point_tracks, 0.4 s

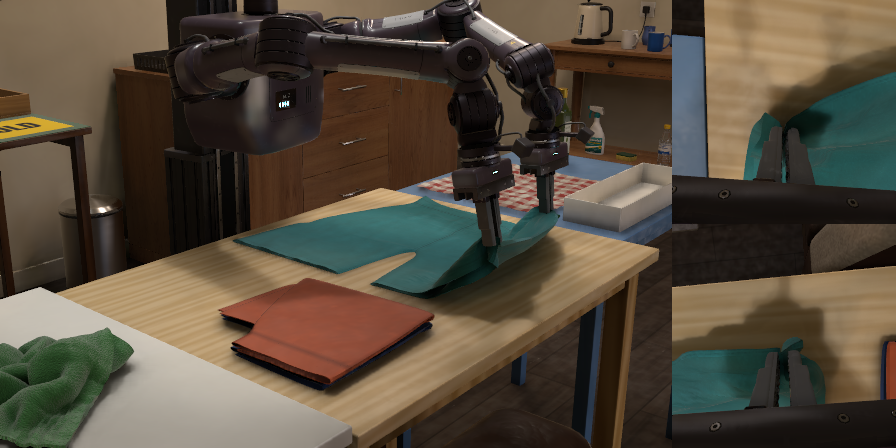R 254 21 1456, 17 97 16, -66 24 -71, 8. L 420 -36 1784, 9 97 23, -67 23 -71, 4. Base. Camera 582, -1 -95 -30
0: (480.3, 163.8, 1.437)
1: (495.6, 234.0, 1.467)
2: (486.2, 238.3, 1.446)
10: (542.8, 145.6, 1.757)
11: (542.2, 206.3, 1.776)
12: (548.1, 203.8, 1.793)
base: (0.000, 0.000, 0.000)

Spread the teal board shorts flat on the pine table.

0: (460.5, 131.3, 1.446)
1: (476.7, 201.9, 1.473)
2: (468.4, 205.2, 1.455)
10: (531.5, 129.7, 1.771)
11: (535.0, 190.0, 1.785)
12: (540.0, 188.0, 1.799)
